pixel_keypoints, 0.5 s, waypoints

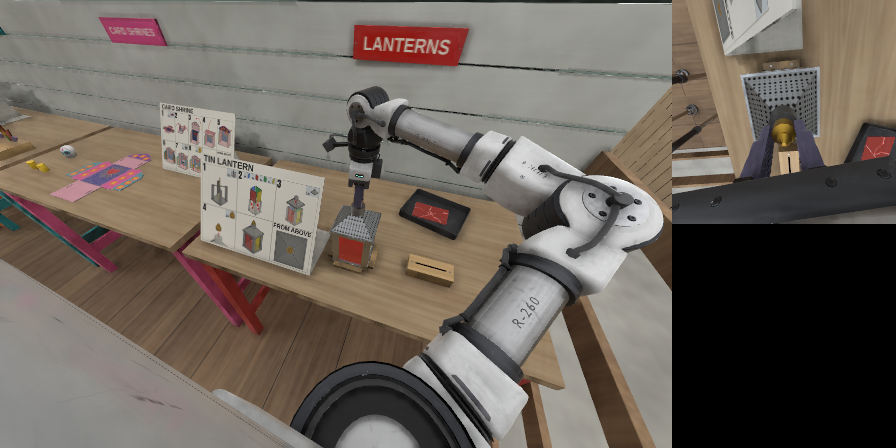R 61 -68 593, -1 70 72, 20 -70 68, 26. Base. Camera 1406, 0 -70 -71

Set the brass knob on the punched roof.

R526402509519465527525461489 B500500500
